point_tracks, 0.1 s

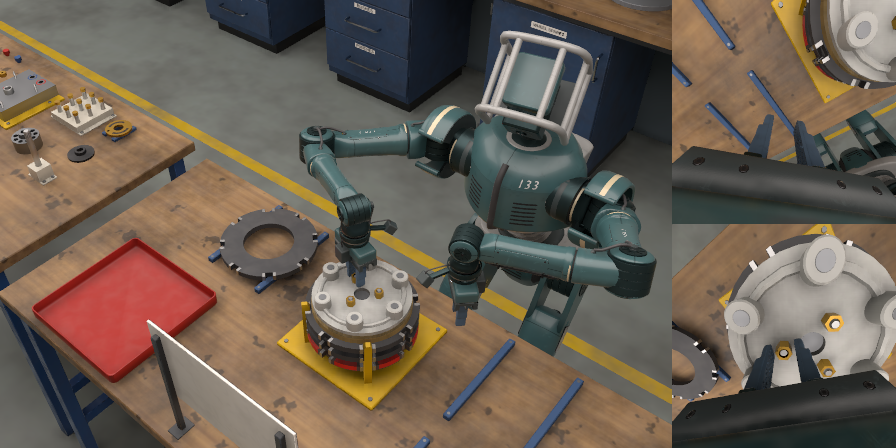R 47 122 1795, 3 73 68, 50 58 -65, 29. L 263 191 1640, 3 74 67, -4 -67 74, 29. Base. Camera 1490, -3 -74 -68
0: (354.2, 238.3, 1.714)
1: (349.7, 268.9, 1.811)
2: (360.5, 281.9, 1.779)
10: (462.4, 273.5, 1.559)
11: (456.2, 303.8, 1.658)
12: (459.9, 321.3, 1.621)
base: (0.000, 0.000, 0.000)

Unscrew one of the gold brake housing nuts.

0: (354.2, 238.3, 1.714)
1: (354.8, 267.8, 1.813)
2: (355.3, 283.0, 1.777)
10: (462.4, 273.5, 1.559)
11: (456.2, 303.8, 1.658)
12: (460.0, 321.3, 1.621)
